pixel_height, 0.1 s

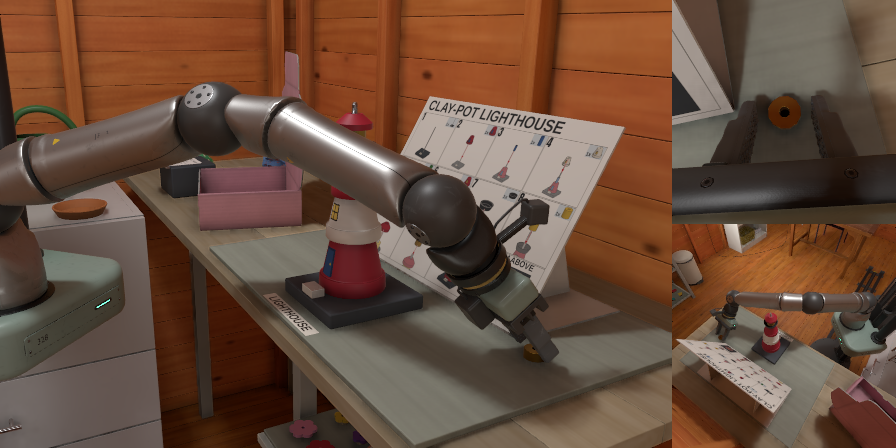R 241 360 707, 58 78 21, 34 0 -94, 43. Base. Camera 392, 0 29 96, 100 -1 0

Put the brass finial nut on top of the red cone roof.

R535343027500500500500 B500500500
